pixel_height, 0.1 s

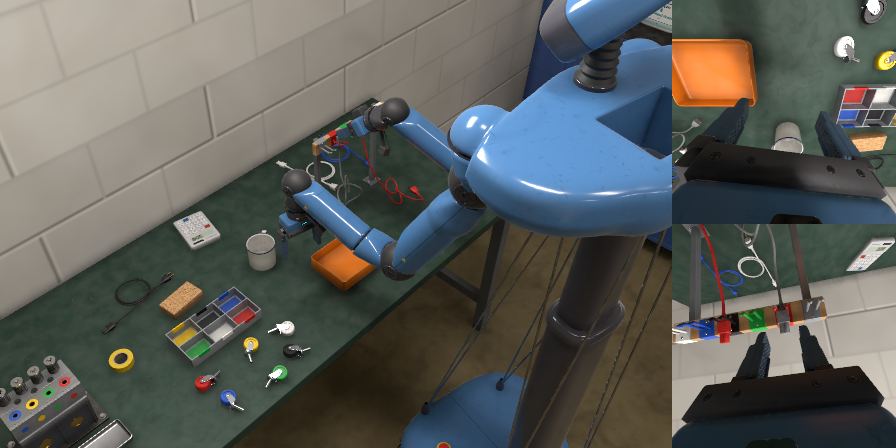R 21 1158 1579, -54 65 54, -70 0 -71, 42. L -108 1330 1287, 0 100 0, -83 0 -56, 94. Base. Camera 1512, -1 70 72, 100 1 0

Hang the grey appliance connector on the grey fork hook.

R343132336500500500500 L300245181
